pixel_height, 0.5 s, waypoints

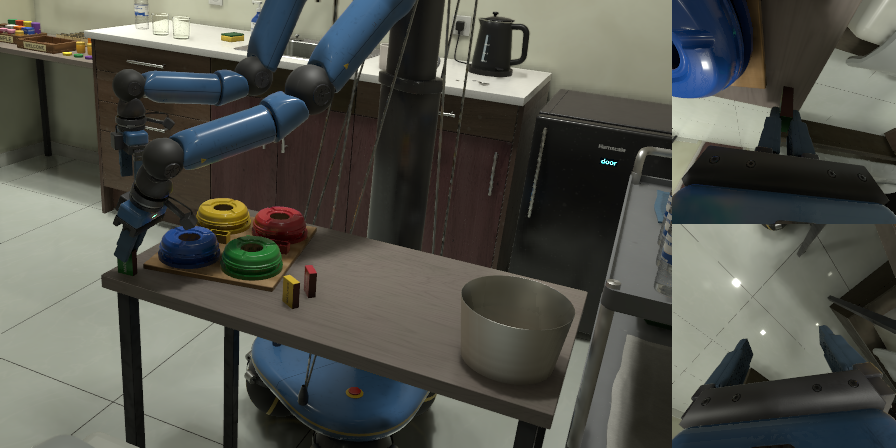R -451 586 1617, 0 100 0, 55 0 -83, 94. L -369 604 1246, -38 91 14, -35 0 -94, 14. Base. Camera 653, 3 38 92, 100 -7 0

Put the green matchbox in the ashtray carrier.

R133176067 L138217115500498500498
